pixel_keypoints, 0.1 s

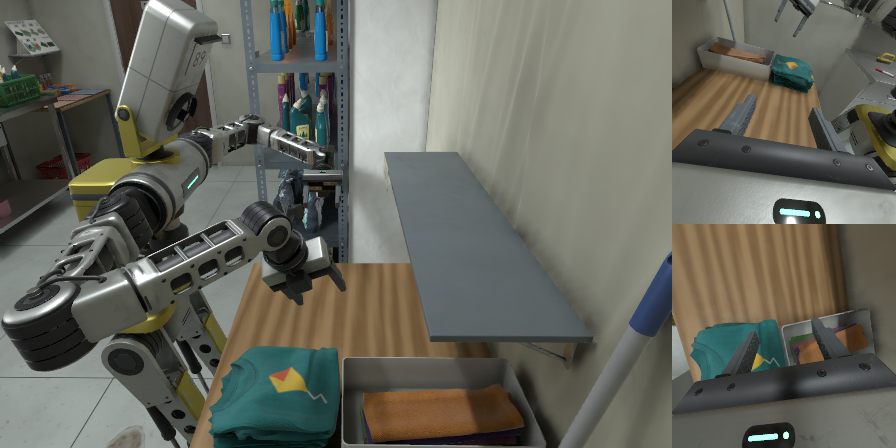R -30 122 814, 35 57 74, 93 -33 -19, 74. L -39 -57 1202, -2 68 -74, -100 0 3, 74. Base. Camera 1559, -1 -89 -45

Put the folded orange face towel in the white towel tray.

R448527527447590524497570527 L487427500465467500503467500 B500500500
